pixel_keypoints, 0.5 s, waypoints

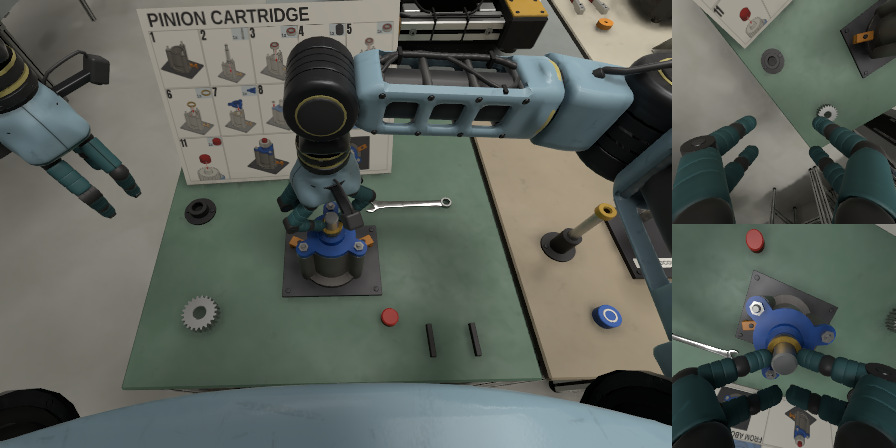R -14 -11 486, 0 49 87, -91 35 -20, 19, tips 19 -17 110, 19 18 110, -19 9 105, -19 -9 105. L -295 -50 406, 0 50 87, 81 50 -29, 57, tips 19 37 131, 19 -36 131, -19 -37 131, -19 37 131. Base. Camera 544, 0 -49 -87

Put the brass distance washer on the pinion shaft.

R488416517498487511483495516t500502499i500499499m500499500r500501500 L183322500284462498245417501t500500500i500499500m500500500r500500500 B500500500
